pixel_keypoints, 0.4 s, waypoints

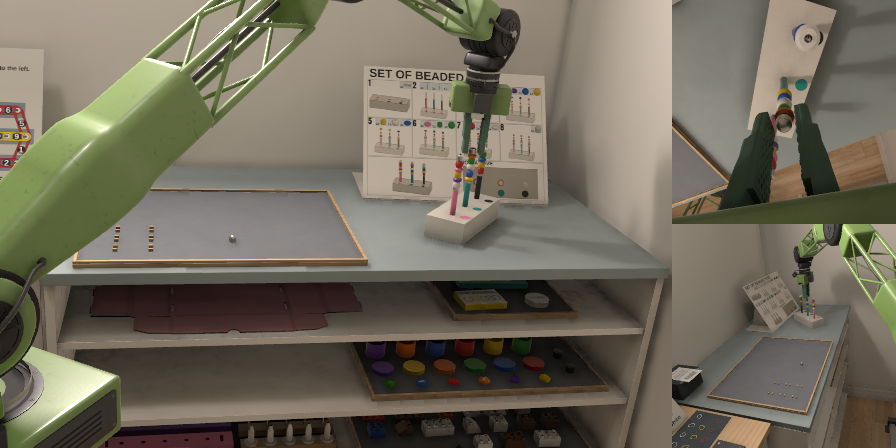R 269 -137 1631, -8 93 35, 100 8 1, 20. Base. Camera 579, 8 -93 -35

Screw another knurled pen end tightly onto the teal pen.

R642306500627397493641393507 B500500500
